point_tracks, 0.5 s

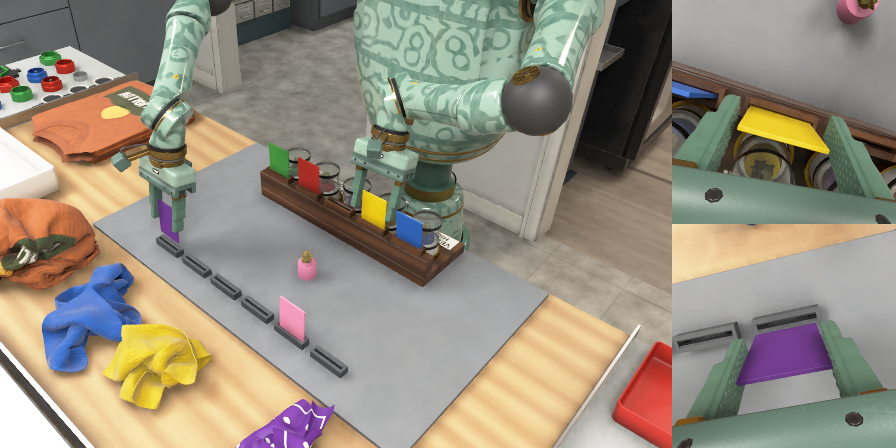R -322 -11 1174, -14 86 50, -75 -42 52, 56. L 70 -31 1149, -19 90 39, -81 -37 46, 66. Base. Camera 1646, 2 -79 -61
0: (166.0, 160.1, 1.114)
1: (178.3, 225.5, 1.154)
2: (154.4, 209.1, 1.193)
10: (386.5, 145.1, 1.102)
11: (353.4, 198.1, 1.169)
12: (391.8, 214.5, 1.129)
base: (0.000, 0.000, 0.000)

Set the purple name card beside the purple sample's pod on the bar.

0: (216.7, 129.6, 1.091)
1: (227.4, 196.6, 1.134)
2: (202.9, 181.4, 1.171)
10: (400.1, 119.3, 1.042)
11: (365.8, 176.0, 1.113)
12: (406.4, 192.7, 1.073)
